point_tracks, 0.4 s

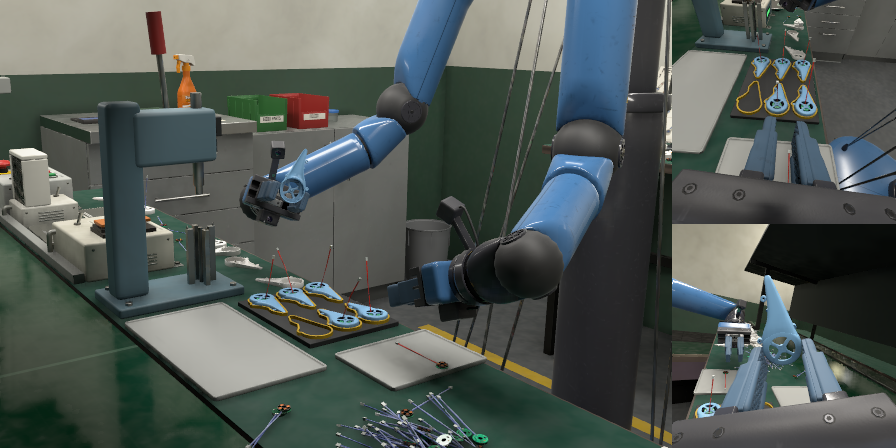R -75 -44 1220, 29 0 -96, -90 -33 -27, 39. L 93 95 1047, -54 22 81, 83 -2 56, 20. Base. Camera 426, 1 -97 -24
0: (270.7, 197.7, 1.335)
1: (304.2, 201.6, 1.228)
2: (269.5, 188.7, 1.212)
10: (464.9, 278.7, 0.950)
11: (415.6, 292.5, 1.059)
12: (392.7, 294.5, 1.036)
base: (0.000, 0.000, 0.000)

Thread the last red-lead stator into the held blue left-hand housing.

0: (269.2, 198.9, 1.338)
1: (290.3, 198.1, 1.225)
2: (278.6, 193.4, 1.220)
10: (499.0, 286.5, 0.917)
11: (456.5, 327.2, 1.016)
12: (433.7, 333.3, 0.994)
